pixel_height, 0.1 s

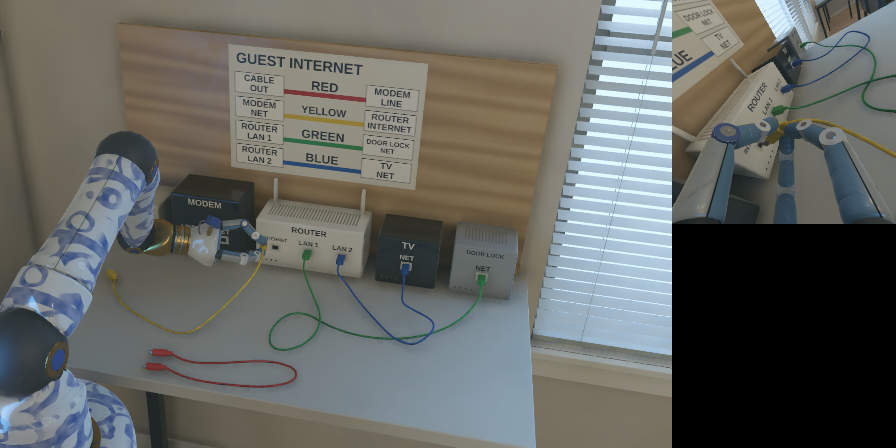R -125 760 1306, 95 21 22, -8 87 -48, 5, tips 0 -16 146, 5 5 143, -5 7 143. Base. Camera 848, 2 47 88, 100 -4 0

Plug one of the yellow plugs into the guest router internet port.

R267250080497501486514t500525484i476484478m525483478 B500500500
